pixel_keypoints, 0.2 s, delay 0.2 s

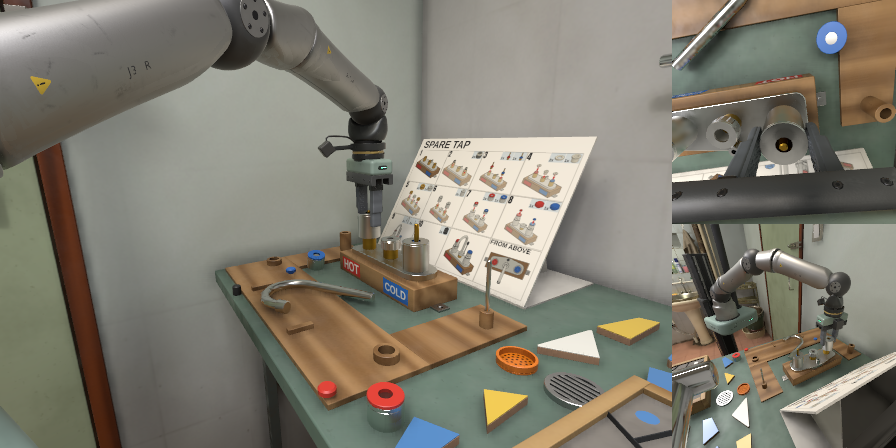R 68 -12 781, 3 97 23, -40 -20 89, 45. Base. Camera 285, -4 -97 -23

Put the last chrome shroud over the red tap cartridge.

R531416506539507510526499502 B500500500
